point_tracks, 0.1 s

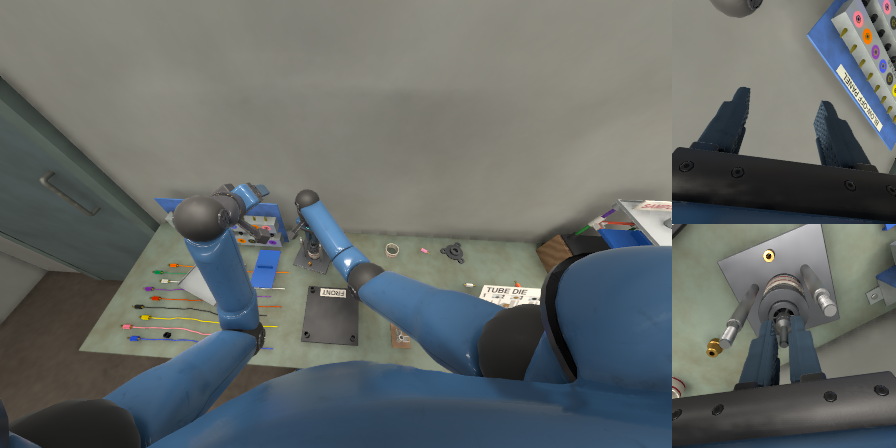R -92 58 896, 0 59 81, -89 -37 27, 15. L -214 -65 578, 1 -26 97, -81 57 16, 64. Base. Camera 902, 0 -59 -81
0: (309.1, 219.5, 0.799)
1: (315.7, 239.2, 0.891)
2: (308.1, 235.9, 0.901)
10: (230.4, 206.1, 0.462)
11: (239.8, 207.0, 0.584)
12: (264.3, 188.0, 0.571)
base: (0.000, 0.000, 0.000)

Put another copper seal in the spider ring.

0: (309.2, 219.5, 0.800)
1: (316.3, 237.5, 0.897)
2: (307.5, 237.6, 0.896)
10: (230.5, 206.1, 0.462)
11: (239.9, 207.0, 0.585)
12: (264.3, 188.0, 0.571)
